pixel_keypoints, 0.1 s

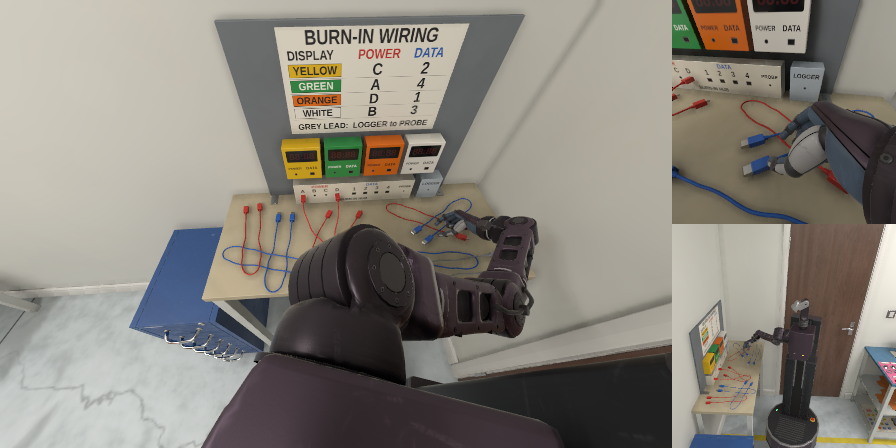R 324 15 700, -64 43 63, 6 -79 61, 17, tips 12 19 104, 13 61 105, 5 37 62, -8 34 55, -18 32 50. Base. Head -78 52. Camera 606, 0 -61 -79

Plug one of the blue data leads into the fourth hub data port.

R646481503607516503605505495t500500500i500499500m500500499r500499500l501500500 B500500500
